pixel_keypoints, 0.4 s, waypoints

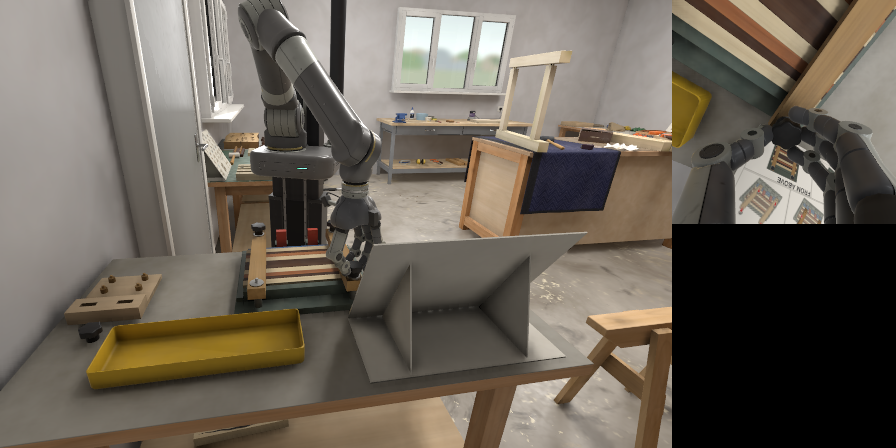R 42 95 829, 0 92 40, 74 -27 62, 32, tips 0 -25 174, 30 14 174, 0 30 178, -30 16 174. Base. Camera 1353, 3 -93 -37

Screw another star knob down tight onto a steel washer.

R517487505509558517525556487t500523491i500497500m500478495r500496500 B500500500
